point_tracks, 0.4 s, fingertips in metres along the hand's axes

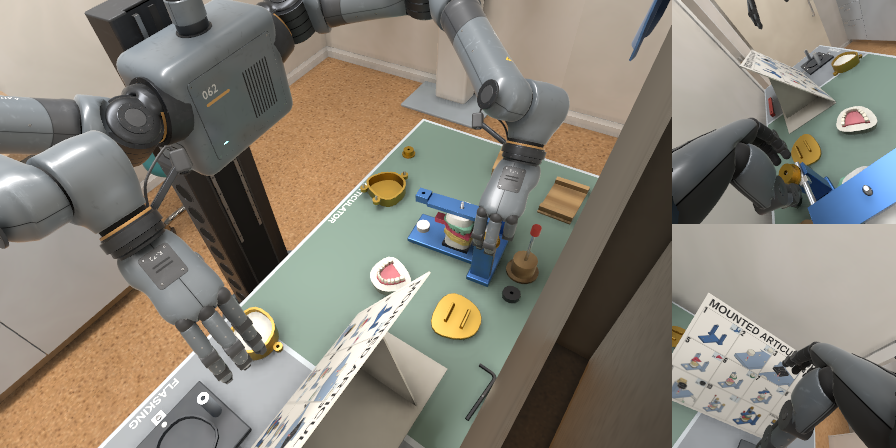R -139 117 535, 13 65 75, 68 49 -54, 96, tips 17 -13 122, 29 106 123, 6 107 125, -18 107 121. L 270 16 774, 14 68 72, 51 -67 54, 37, tips 18 -20 123, 26 -73 125, 6 -74 124, -13 -40 62. Base. Camera 766, -14 -65 -75
0: (181.2, 262.4, 0.445)
1: (195.6, 292.5, 0.567)
2: (247.8, 351.0, 0.504)
3 thumb: (0.017, -0.013, 0.122)
4 index: (0.029, 0.106, 0.123)
5 middle: (0.006, 0.107, 0.125)
6 ring: (-0.018, 0.107, 0.121)
10: (498.2, 180.7, 0.688)
11: (494.8, 221.5, 0.789)
12: (484.3, 243.8, 0.758)
13 thumb: (0.018, -0.020, 0.123)
14 index: (0.026, -0.073, 0.125)
15 middle: (0.006, -0.074, 0.124)
16 ring: (-0.013, -0.040, 0.062)
base: (0.000, 0.000, 0.000)

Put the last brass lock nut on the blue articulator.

0: (180.9, 262.4, 0.445)
1: (195.5, 292.6, 0.567)
2: (247.7, 351.1, 0.503)
10: (499.1, 165.1, 0.670)
11: (496.5, 206.8, 0.774)
12: (483.9, 233.3, 0.737)
13 thumb: (0.017, -0.015, 0.123)
14 index: (0.027, -0.079, 0.125)
15 middle: (0.006, -0.079, 0.124)
16 ring: (-0.013, -0.041, 0.066)
